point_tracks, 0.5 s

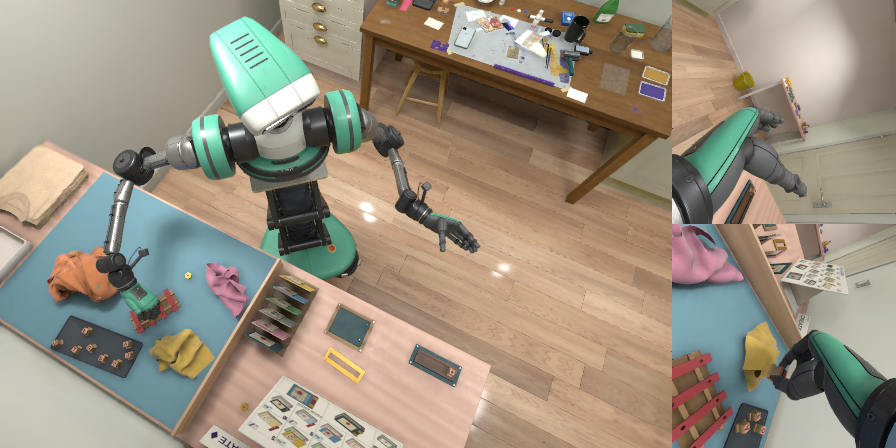R -605 297 1218, -21 75 63, 89 41 -19, 4, tips 15 33 124, 16 60 125, 7 45 63, -10 43 56, -22 42 51. L 371 69 1126, 22 80 -56, -95 5 -31, 96, tips 15 12 123, 21 -106 124, 4 -106 125, -13 -107 122, -28 -104 102. Base. Camera 1390, -1 -41 -91
0: (145.0, 290.6, 1.143)
1: (146.2, 312.5, 1.221)
2: (152.0, 315.8, 1.216)
3: (0.015, 0.033, 0.124)
4: (0.016, 0.060, 0.125)
5: (0.007, 0.045, 0.063)
6: (-0.010, 0.043, 0.056)
7: (-0.022, 0.042, 0.051)
10: (443.4, 214.5, 1.193)
11: (441.8, 247.3, 1.109)
12: (474.6, 244.8, 1.144)
13: (0.015, 0.012, 0.123)
14: (0.021, -0.106, 0.124)
15: (0.004, -0.106, 0.125)
16: (-0.013, -0.107, 0.122)
17: (-0.028, -0.104, 0.102)
base: (0.000, 0.000, 0.000)

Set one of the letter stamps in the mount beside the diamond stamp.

0: (145.2, 290.9, 1.143)
1: (146.8, 313.0, 1.220)
2: (151.7, 315.8, 1.216)
3: (0.017, 0.050, 0.119)
4: (0.018, 0.044, 0.119)
10: (443.5, 214.8, 1.193)
11: (441.9, 247.6, 1.109)
12: (474.7, 245.1, 1.144)
base: (0.031, 0.030, 0.210)
